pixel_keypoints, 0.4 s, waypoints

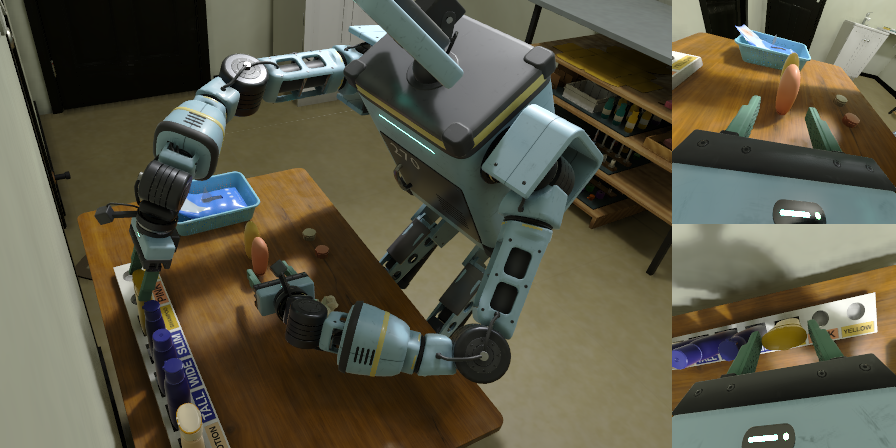R -361 106 1049, -36 82 45, -47 -58 67, 64. L -143 100 1198, -43 -38 82, 90 -21 38, 64. Base. Camera 1598, 7 -78 -62

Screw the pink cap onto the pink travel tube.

R321501499313604497302558501 L454609501451560500415575500 B501501501
